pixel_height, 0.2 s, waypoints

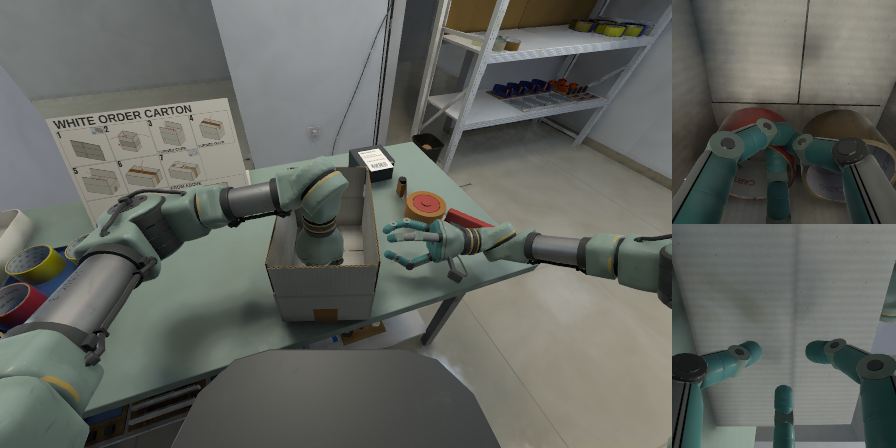R 121 448 379, -100 0 1, 1 -87 50, 44, tips 0 -30 147, 26 15 146, -26 15 147. L -33 501 315, -3 99 -10, 85 8 53, 1, tips 0 6 143, 9 7 142, 0 -8 143. Base. Head 0 46. Camera 551, 0 72 69, 100 0 0

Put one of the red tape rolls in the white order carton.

R390240103500500500500t500500500i500500500m500500500 L320278050500500500499t500501500i499500500m501500500 B500500500 E501500
